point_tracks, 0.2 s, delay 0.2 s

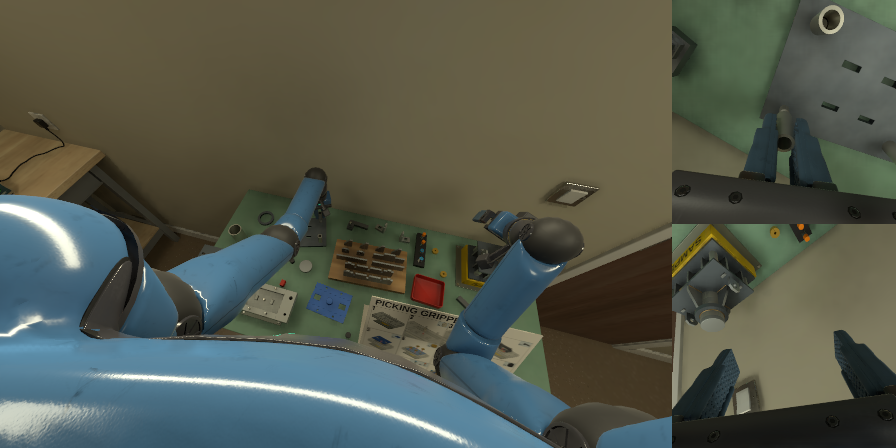R 405 14 601, 26 -6 96, -77 -61 17, 94. L -68 -39 1010, 0 53 85, -98 17 -10, 17. Base. Camera 902, 0 -53 -85
0: (518.6, 233.1, 0.486)
1: (516.3, 242.7, 0.591)
2: (476.0, 214.7, 0.611)
10: (317.0, 196.1, 0.908)
11: (314.6, 214.5, 1.008)
12: (323.2, 213.0, 1.012)
base: (0.000, 0.000, 0.000)

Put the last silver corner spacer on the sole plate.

0: (518.8, 233.2, 0.486)
1: (516.5, 242.8, 0.591)
2: (476.2, 214.8, 0.611)
10: (317.1, 197.6, 0.914)
11: (315.6, 215.6, 1.015)
12: (322.3, 214.5, 1.018)
